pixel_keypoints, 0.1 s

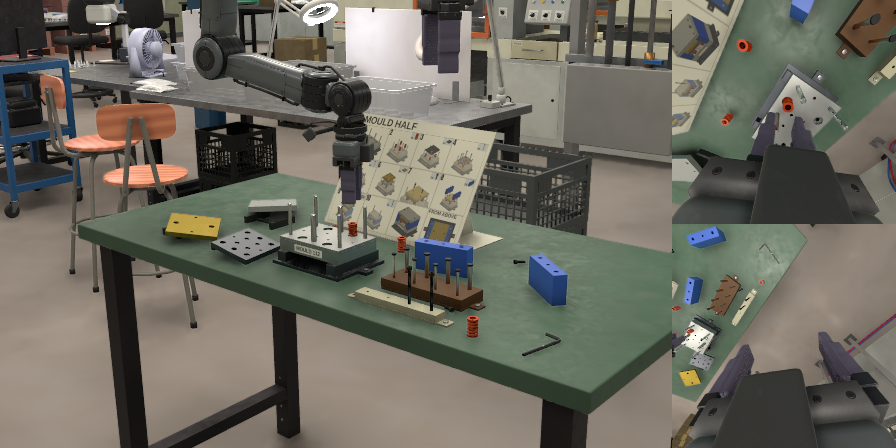R 152 -238 1283, 2 96 29, 11 28 -95, 94. L 33 -59 1856, 2 96 28, -34 27 -90, 26. Base. Camera 622, -2 -96 -29

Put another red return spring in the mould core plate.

R603136500 L510368516507454516514446516 B500500500
